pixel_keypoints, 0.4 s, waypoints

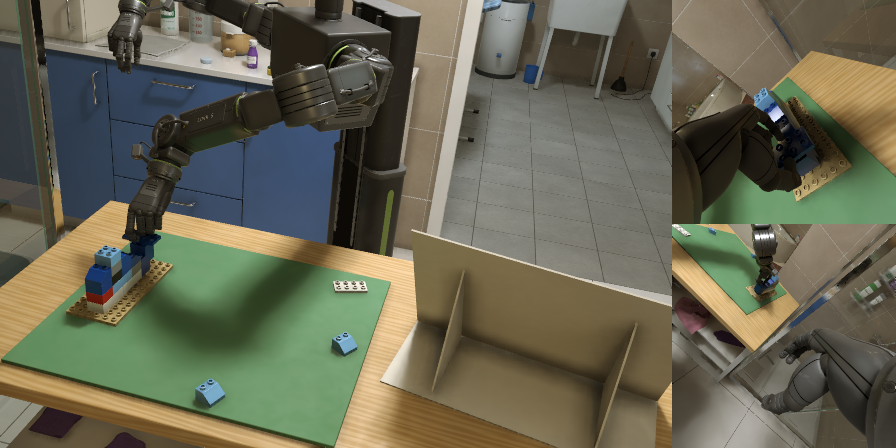R -485 -377 1616, -9 88 47, -12 46 -88, 53, tips 13 6 104, 20 72 106, 6 72 105, -8 34 55, -18 33 50. L -365 26 1283, -14 89 43, 25 -38 89, 16, tips 14 -19 91, 14 -58 92, 5 -38 53, -9 -35 48, -18 -35 43. Base. Camera 742, 9 -88 -47

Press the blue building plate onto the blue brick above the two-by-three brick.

R293185500301257498291267502t500500500i500500500m500501500r500500500l500500500 L308441505310524500304531510t500494498i501509496m500500500r500500500l500500500 B500500500
